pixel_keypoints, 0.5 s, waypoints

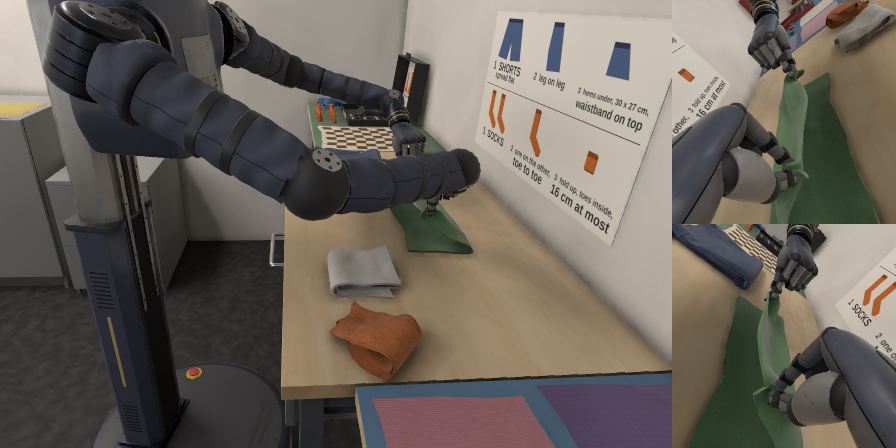R 211 -34 987, 0 70 72, 12 -71 69, 0, tips 17 40 125, 16 55 126, 7 45 63, -11 43 56, -22 42 51. L 187 -143 1202, 6 99 14, -28 -12 95, 0, tips 13 -38 125, 16 -54 126, 6 -45 63, -10 -43 56, -22 -42 51. Base. Camera 624, 4 -89 -45

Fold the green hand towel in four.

R587422517579492508579484509t502530484i506469483m500500500r500500500l500500500 L556364500554431507557432507t506468485i507533482m500501501r500500501l501501500 B500500500
